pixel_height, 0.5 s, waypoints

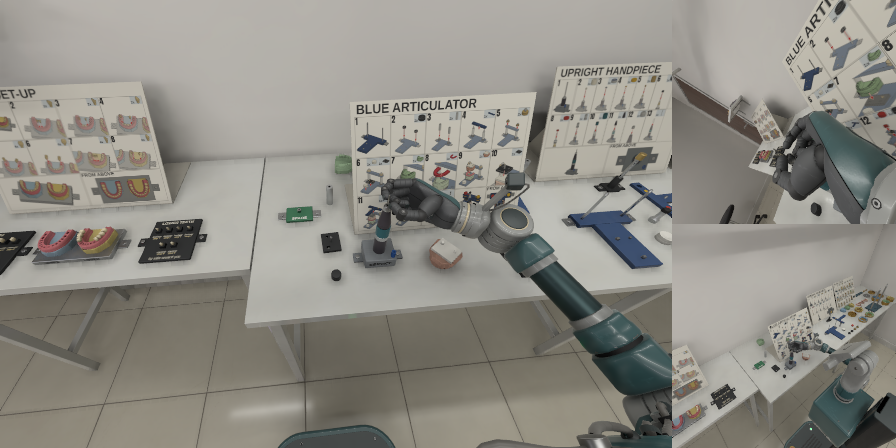R 88 345 352, -95 -6 -31, -31 0 95, 4, tips 18 33 106, 18 61 108, 6 43 74, -10 41 64, -21 40 58. Base. Head -6 49. Camera 520, 0 75 66, 100 0 0

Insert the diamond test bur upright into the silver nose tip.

R392200175501500499501t500500500i501500500m500500500r500499501l500499501 B500500500 E504501
